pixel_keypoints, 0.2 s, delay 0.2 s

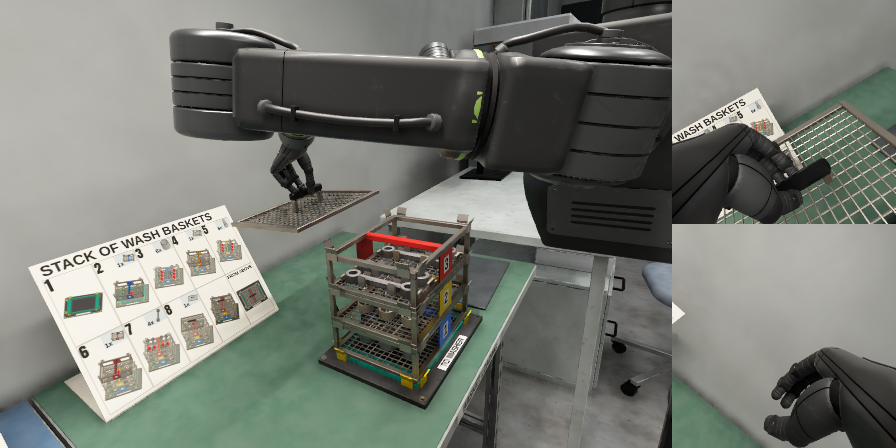R 98 -251 968, -23 83 51, -77 -47 43, 15, tips 13 26 105, 20 53 105, 5 53 105, -8 34 56, -18 33 50. L -62 -68 774, 37 84 41, 78 -4 -63, 9, tips 13 -27 104, 20 -48 105, 4 -49 105, -8 -36 47, -18 -35 43. Base. Camera 502, -8 -95 -31

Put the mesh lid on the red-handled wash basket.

R551279499543355500532347499t499499500i501500499m500500500r500500500l500500500 L498359454525444459517445453t502482493i498510496m500509496r500501501l500500500 B500500500
